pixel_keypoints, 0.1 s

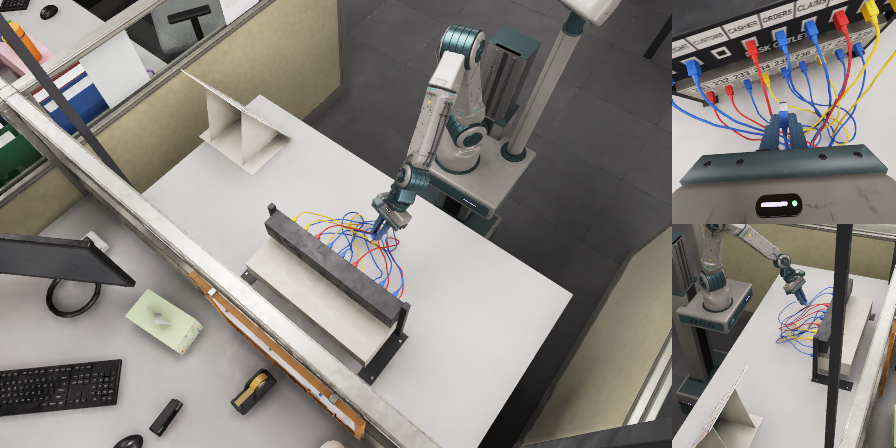R 121 29 1388, -39 69 61, -59 -70 41, 13. Base. Camera 1431, -4 -48 -88

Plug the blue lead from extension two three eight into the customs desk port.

R562483481548533481543526476 B500500500
